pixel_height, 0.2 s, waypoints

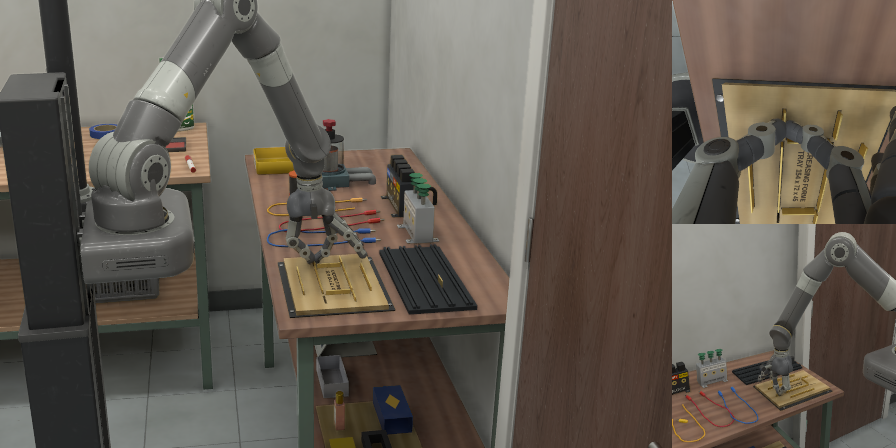R -49 887 1969, 4 100 1, 99 -4 15, 0, tips 0 -8 174, 30 116 164, 0 8 176, -30 115 164. Base. Camera 911, 0 38 93, 100 -1 0

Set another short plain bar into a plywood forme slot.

R312251033499500501500t500499500i500500500r500500500 B500500500
